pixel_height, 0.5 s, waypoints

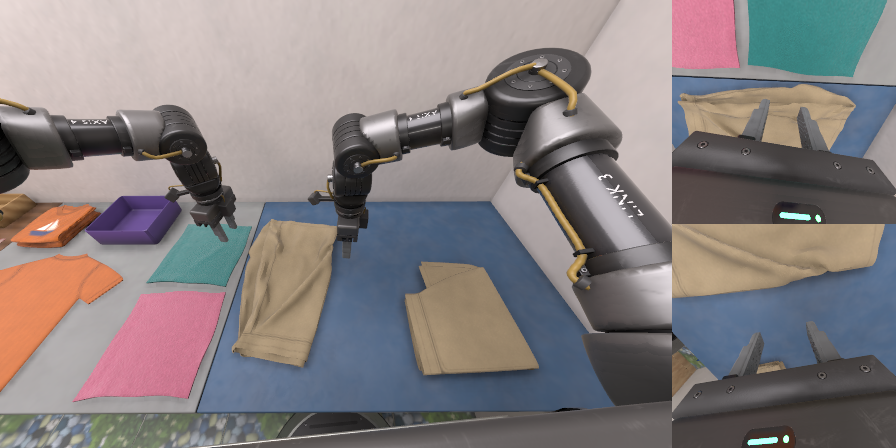R 30 464 380, 0 100 0, 10 0 100, 60. L -304 465 425, 0 100 1, 18 0 98, 40. Base. Camera 626, 0 72 70, 100 0 0

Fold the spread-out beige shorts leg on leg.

R346242162 L247231138499569500500 B500500500
